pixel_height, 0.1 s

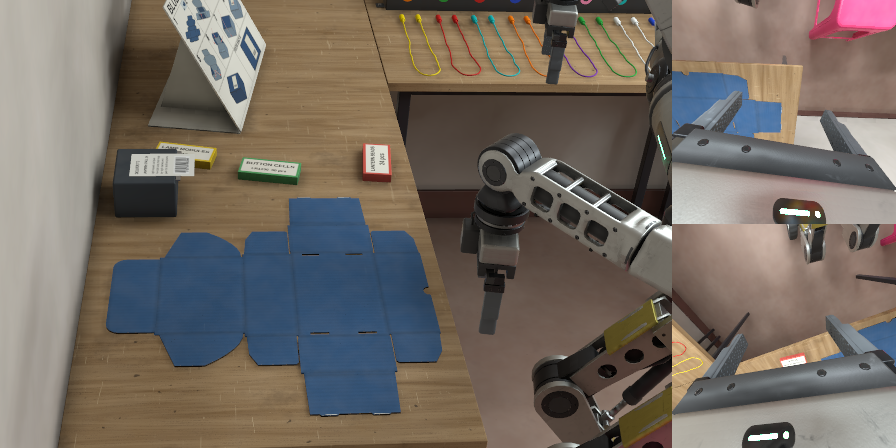R 431 825 1746, 0 100 0, -10 0 -100, 110. L 250 875 1120, 0 100 0, -10 0 -100, 110. Base. Camera 1093, 3 57 82, 100 -5 0

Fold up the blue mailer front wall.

R549061268500500500500 L486295218500500500500 B504500467
